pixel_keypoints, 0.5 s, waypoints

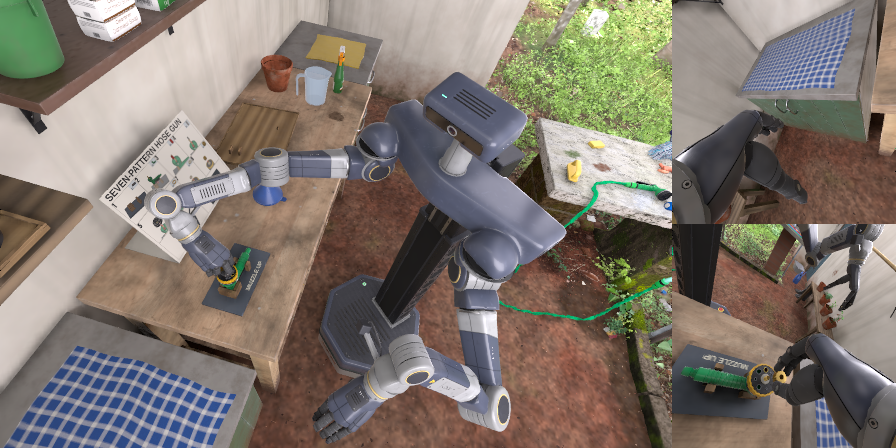R -313 118 889, -11 59 80, 85 47 -22, 13, tips 15 32 125, 25 59 126, 6 61 126, -10 43 56, -22 42 51. L 9 398 720, -11 59 80, 84 -37 39, 96, tips 15 12 123, 21 -106 124, 4 -106 125, -13 -107 122, -28 -104 102. Base. Camera 982, 11 -59 -80

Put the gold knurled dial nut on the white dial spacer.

R377530503383562501388567504t502514496i498492498m499493498r500499499l500500500 L511753500 B500500500
